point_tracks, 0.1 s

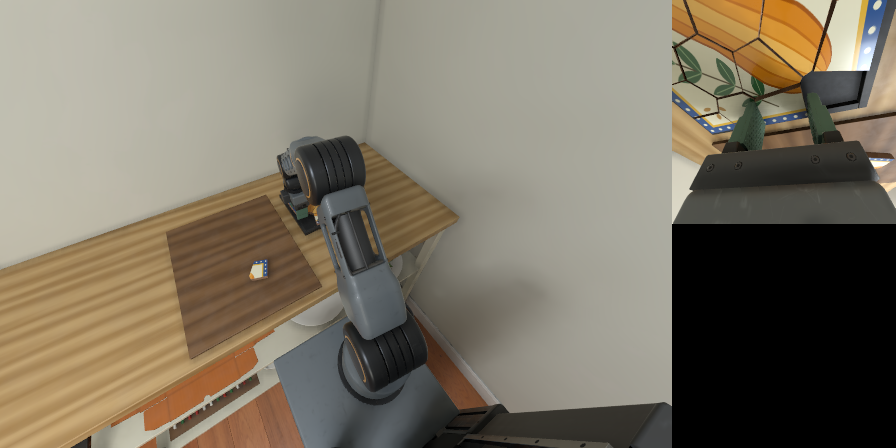R -131 -53 841, 0 64 77, 45 69 -57, 54. Base. Camera 646, 0 -64 -76
0: (293.6, 181.5, 0.749)
1: (294.3, 201.3, 0.863)
2: (301.8, 214.9, 0.820)
base: (0.000, 0.000, 0.000)

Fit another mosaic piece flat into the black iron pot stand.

0: (293.3, 181.6, 0.749)
1: (293.3, 200.0, 0.867)
2: (302.4, 216.3, 0.816)
